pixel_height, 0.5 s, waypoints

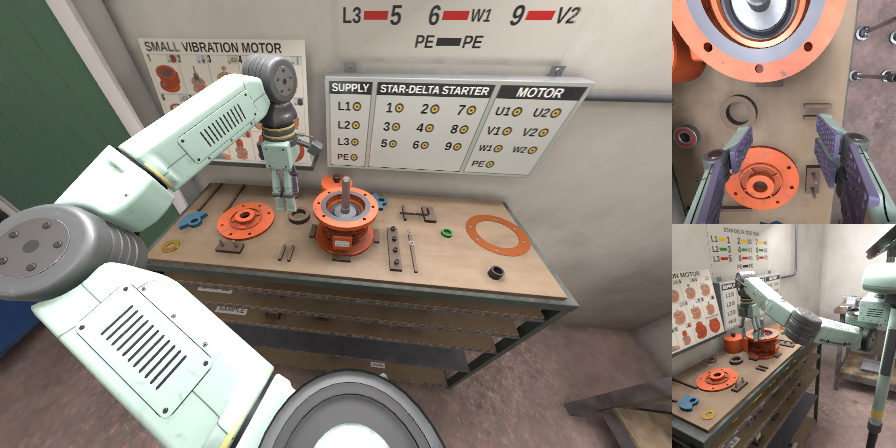R -112 328 451, 0 100 0, -12 0 -99, 64. Base. Head 9 43. Camera 492, 0 68 73, 100 0 0

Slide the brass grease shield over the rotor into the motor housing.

R218211128500500501500
